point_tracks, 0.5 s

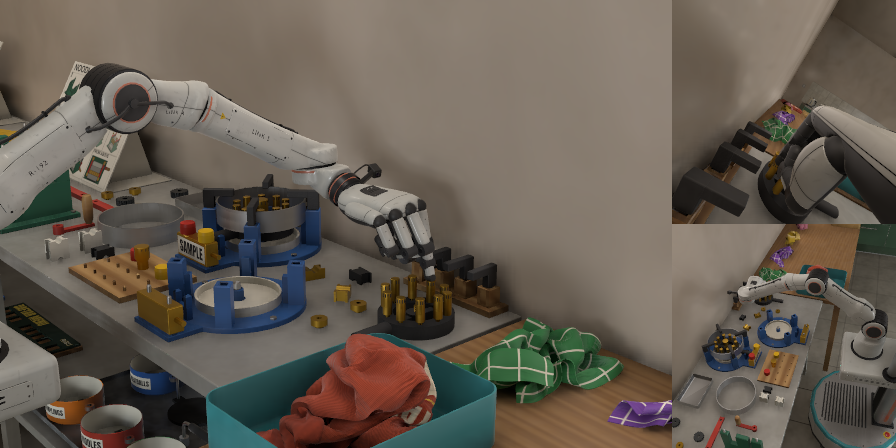R 154 83 1778, 41 91 -1, 55 -25 -80, 0, tips 30 62 114, 24 72 178, 9 62 105, -14 57 94, -32 55 85. Base. Camera 1513, -1 -95 -31
0: (395.4, 208.0, 1.779)
1: (420.2, 272.1, 1.786)
2: (427.3, 269.6, 1.770)
3: (0.030, 0.062, 0.114)
4: (0.024, 0.072, 0.178)
5: (0.009, 0.062, 0.105)
6: (-0.014, 0.057, 0.094)
7: (-0.032, 0.055, 0.085)
base: (0.000, 0.000, 0.000)

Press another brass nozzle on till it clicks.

0: (380.9, 198.4, 1.778)
1: (404.3, 263.2, 1.786)
2: (411.4, 260.8, 1.770)
3: (0.030, 0.063, 0.114)
4: (0.025, 0.067, 0.176)
5: (0.008, 0.062, 0.105)
7: (-0.031, 0.055, 0.085)
